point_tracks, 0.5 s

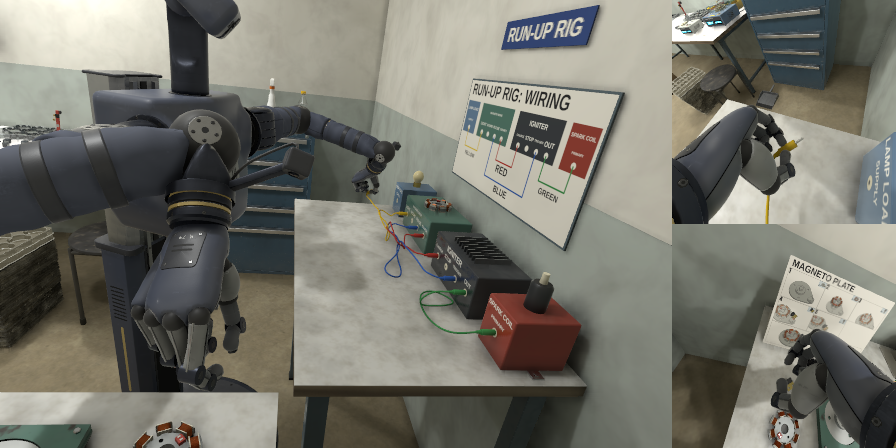R -106 137 364, 15 93 35, -13 37 -92, 11, tips 17 28 106, 17 66 107, 6 43 74, -10 40 66, -21 39 59. L 121 -111 1420, 18 81 56, 76 25 -60, 1, tips 18 -34 106, 19 -55 108, 6 -45 63, -10 -42 56, -22 -42 51. Base. Camera 494, 11 -92 -38
0: (188.2, 253.2, 0.322)
1: (230.0, 354.5, 0.379)
2: (217.0, 377.9, 0.350)
3: (0.017, 0.028, 0.106)
4: (0.017, 0.066, 0.107)
5: (0.006, 0.043, 0.074)
6: (-0.010, 0.040, 0.066)
7: (-0.021, 0.039, 0.059)
10: (363.0, 164.6, 1.352)
11: (369.8, 193.9, 1.414)
12: (365.2, 192.8, 1.426)
13: (0.018, -0.034, 0.106)
14: (0.019, -0.055, 0.108)
15: (0.006, -0.045, 0.063)
16: (-0.010, -0.042, 0.056)
17: (-0.022, -0.042, 0.051)
base: (0.000, 0.000, 0.000)

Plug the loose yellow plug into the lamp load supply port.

0: (188.2, 253.1, 0.322)
1: (229.9, 354.5, 0.379)
2: (216.9, 377.9, 0.350)
3: (0.017, 0.029, 0.106)
5: (0.006, 0.044, 0.074)
6: (-0.010, 0.040, 0.065)
10: (360.7, 161.0, 1.393)
11: (368.7, 190.4, 1.444)
12: (365.2, 189.3, 1.459)
13: (0.019, -0.040, 0.103)
14: (0.020, -0.050, 0.105)
15: (0.006, -0.044, 0.063)
16: (-0.011, -0.042, 0.056)
17: (-0.021, -0.041, 0.051)
